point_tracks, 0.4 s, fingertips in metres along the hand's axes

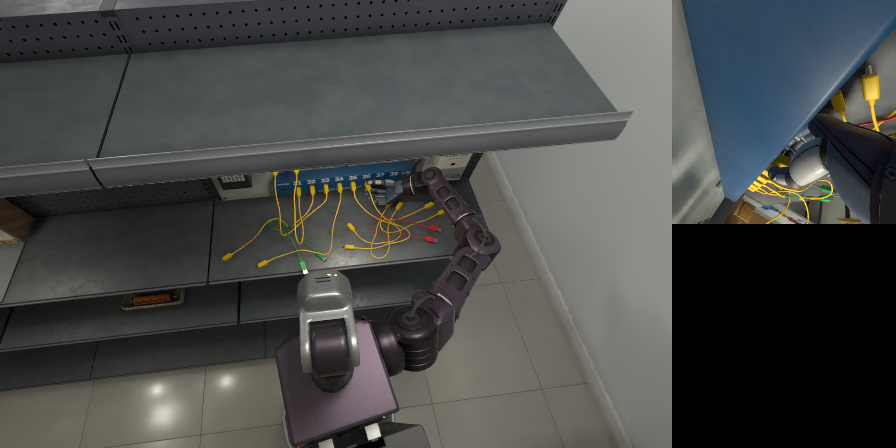R 106 -122 1071, -98 -18 -2, -11 51 85, 15, tips 13 26 105, 17 53 106, 3 53 105, -10 54 102, -23 56 92. Base. Camera 2001, -1 -50 -87
0: (404.4, 192.1, 1.074)
1: (369.0, 181.8, 1.056)
2: (366.8, 188.4, 1.086)
3 thumb: (0.013, 0.026, 0.105)
4 index: (0.017, 0.053, 0.106)
5 middle: (0.003, 0.053, 0.105)
6 ring: (-0.010, 0.054, 0.102)
7 little: (-0.023, 0.056, 0.092)
base: (0.000, 0.000, 0.000)

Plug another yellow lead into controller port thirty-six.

0: (404.4, 192.1, 1.074)
1: (368.5, 183.2, 1.063)
2: (367.3, 187.0, 1.080)
3 thumb: (0.014, 0.032, 0.103)
4 index: (0.017, 0.047, 0.104)
5 middle: (0.003, 0.050, 0.105)
6 ring: (-0.010, 0.045, 0.102)
7 little: (-0.023, 0.046, 0.092)
